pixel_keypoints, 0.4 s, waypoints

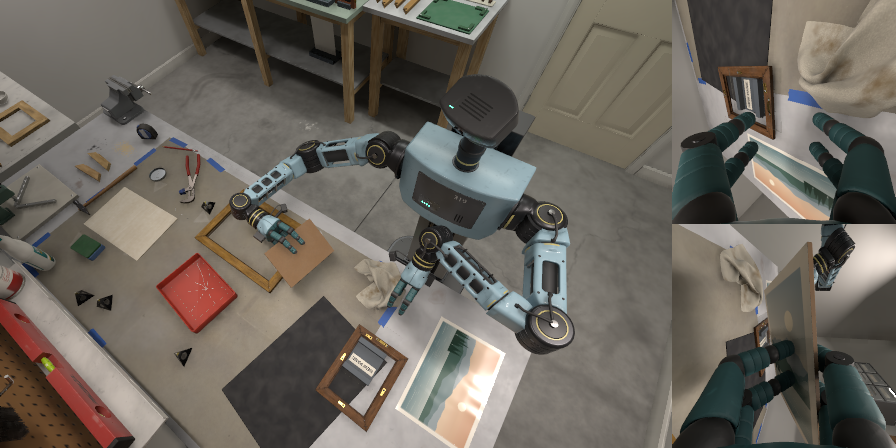R -120 69 994, 81 56 -19, 8 -42 -91, 0, tips 18 3 122, 19 13 134, -19 14 134, -19 5 121. L 188 223 954, -33 83 44, 50 -25 83, 59, tips 19 38 131, 19 -37 131, -19 -37 131, -19 37 131. Base. Camera 1047, -6 -50 -86

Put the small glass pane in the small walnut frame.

R434521481466556481465554481t500502500i500476487m500475487r500510495 L581560516564608486559616504t500487500i500513500m500513500r500487500 B500500500
